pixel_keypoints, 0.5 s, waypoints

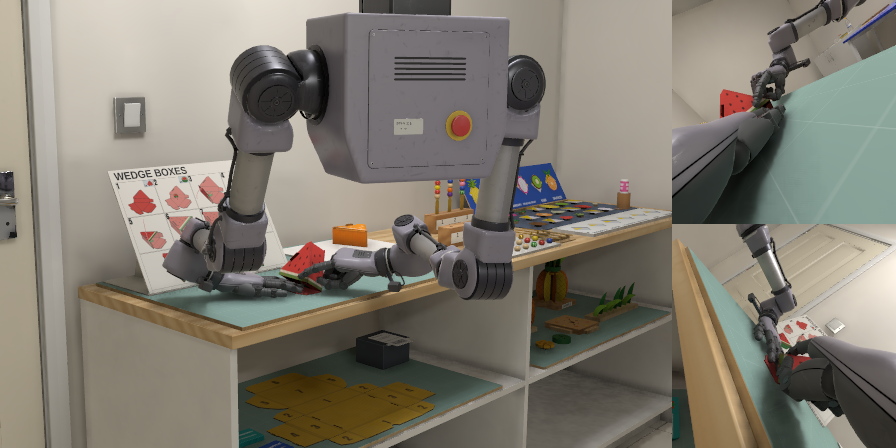R -20 150 2019, -56 68 48, -81 -58 -12, 0, tips 32 78 95, 27 115 119, 5 41 64, -11 37 59, -27 36 54. L -162 210 1988, 35 89 29, -86 43 -28, 32, tips 56 -104 74, 31 -145 94, 5 -156 99, -20 -145 95, -44 -123 84. Base. Camera 1297, 0 -99 -17

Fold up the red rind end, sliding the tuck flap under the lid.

R519511505497577499489570499t500500500i497467507m500500500r500500500l500500500 L407569500418646500436632499i499505506m500504505r500501504l500501500 B500500500
